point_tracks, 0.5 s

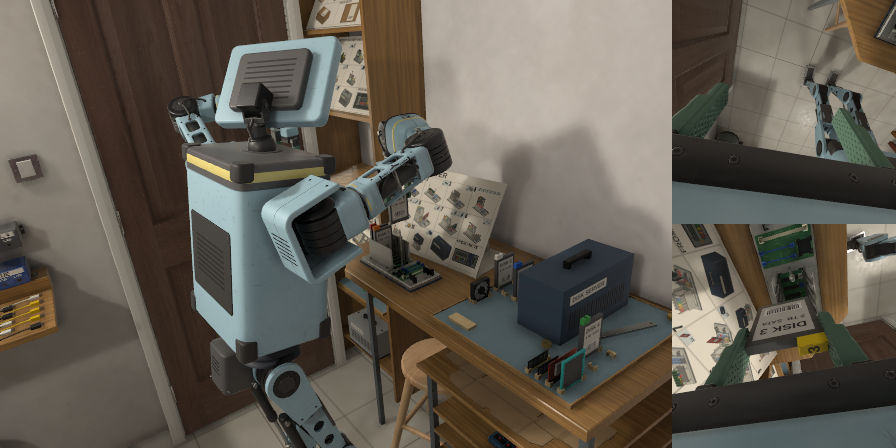R 192 -85 1544, 11 92 38, -86 28 -43, 70. L -163 -220 1720, 11 92 39, 57 26 -78, 110. Base. Camera 791, -12 -92 -39
0: (393.9, 158.6, 1.498)
1: (407.9, 192.1, 1.563)
2: (384.9, 199.6, 1.525)
10: (282.7, 125.4, 1.673)
11: (297.7, 162.7, 1.669)
12: (279.0, 156.8, 1.770)
base: (0.000, 0.000, 0.000)

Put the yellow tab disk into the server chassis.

0: (379.9, 164.8, 1.539)
1: (392.6, 197.6, 1.603)
2: (372.5, 204.2, 1.568)
